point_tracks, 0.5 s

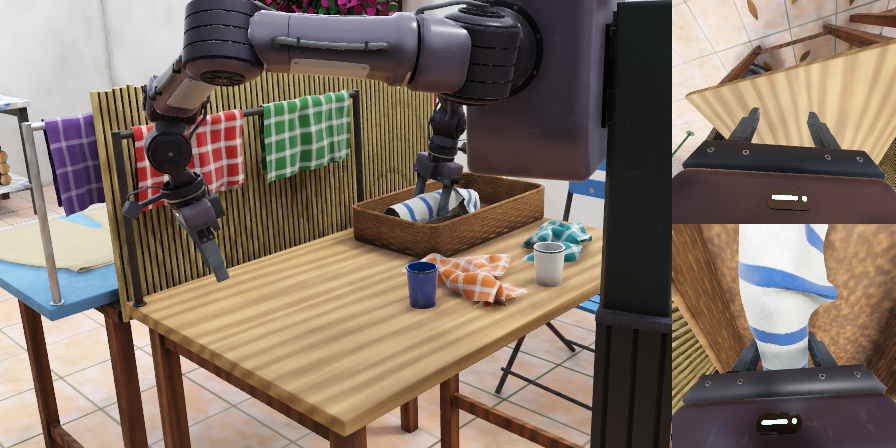R 226 -43 1852, -18 92 34, 67 36 -64, 63. L -198 69 1254, 29 88 38, -39 -25 89, 69. Camera 583, -5 -95 -29
0: (439.6, 157.9, 1.812)
1: (415.6, 199.3, 1.879)
2: (441.5, 211.3, 1.825)
10: (187.5, 199.5, 1.209)
11: (207.5, 256.9, 1.293)
12: (220.9, 273.3, 1.214)

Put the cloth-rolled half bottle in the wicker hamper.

0: (427.0, 155.2, 1.840)
1: (405.5, 197.0, 1.903)
2: (427.6, 207.1, 1.856)
10: (187.7, 199.5, 1.208)
11: (207.6, 257.0, 1.292)
12: (221.0, 273.4, 1.213)
